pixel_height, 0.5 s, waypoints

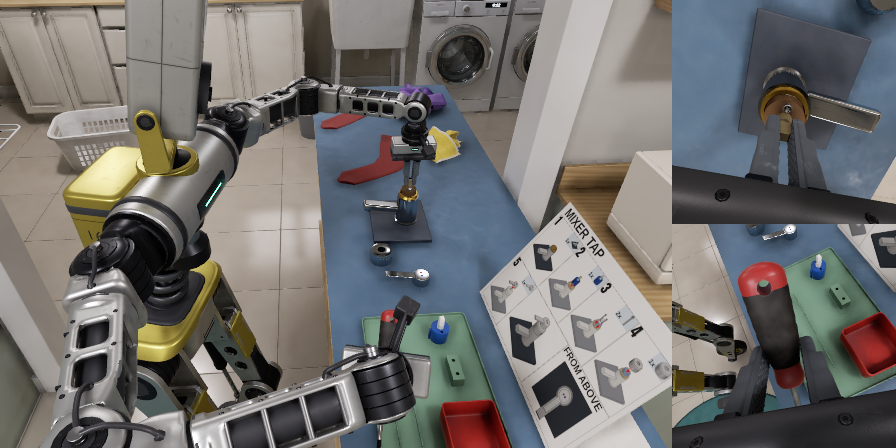R 75 609 453, 13 71 69, 98 -1 -18, 29. L 200 733 1132, 1 100 0, -100 1 -5, 9. Base. Camera 882, 0 62 79, 100 0 0

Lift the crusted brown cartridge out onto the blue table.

R386359273500500500490 L409176156500500500491
